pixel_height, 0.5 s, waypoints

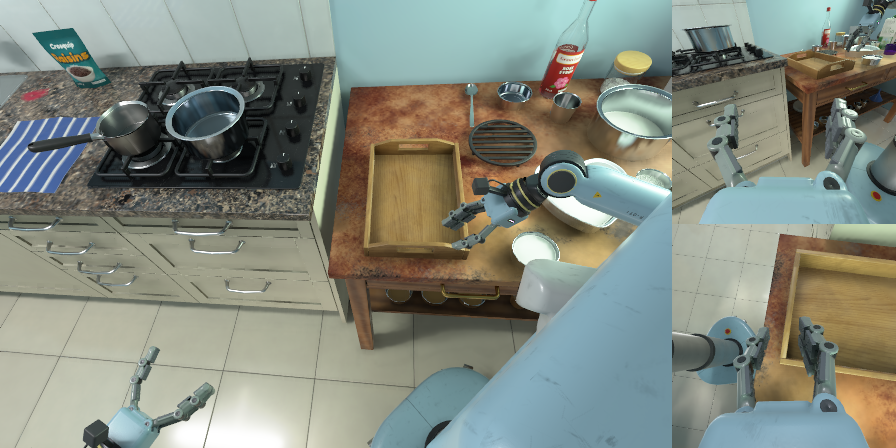R 173 685 408, -68 74 -3, -7 -2 100, 40. L -354 653 149, 50 7 86, 86 13 -50, 104. Camera 792, -10 83 55, 99 12 0

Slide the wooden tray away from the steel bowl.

R440239084497519504500 L182365138500500500500
